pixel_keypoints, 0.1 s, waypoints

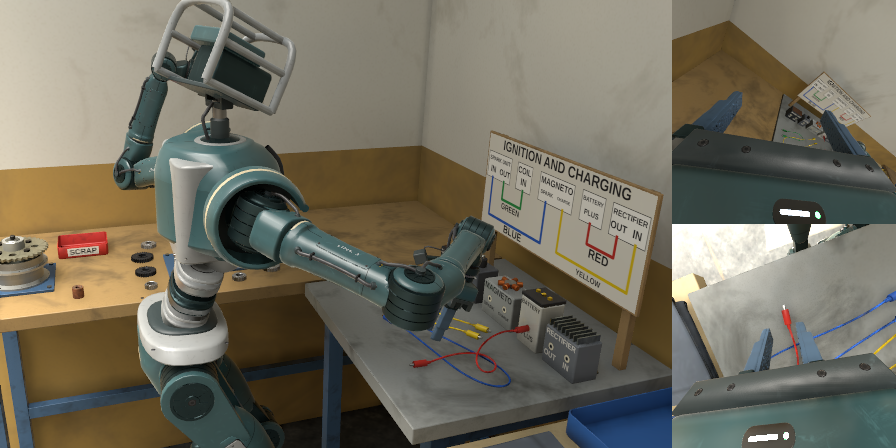R 194 210 1343, -36 90 24, -26 -34 90, 34. L -237 -349 1743, 91 20 37, 39 -10 -91, 110. Base. Camera 732, 3 -94 -34

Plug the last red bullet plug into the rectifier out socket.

R615598508597686509586666508 B499500500
